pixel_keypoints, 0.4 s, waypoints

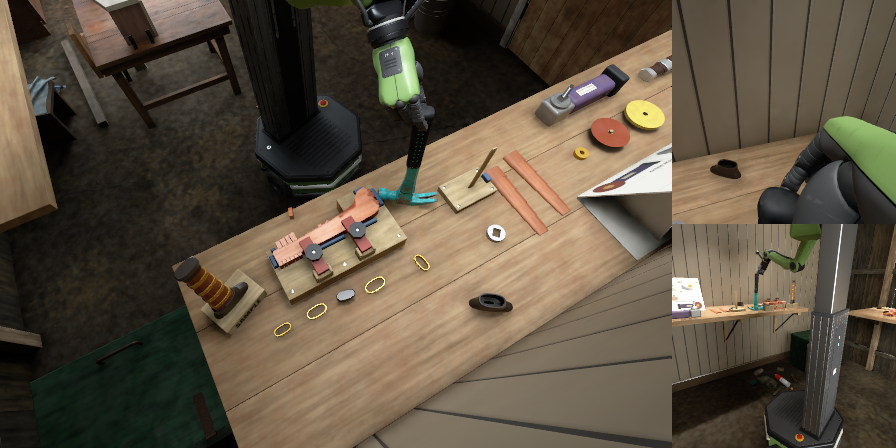R 152 -187 641, 48 44 76, -14 89 -43, 12, tips 15 26 124, 17 62 126, 6 44 64, -10 42 56. Base. Camera 1623, -1 -43 -90

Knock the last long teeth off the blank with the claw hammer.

R573254484589328493589340500t503521494i502479492m500501499r500500500 B500500500
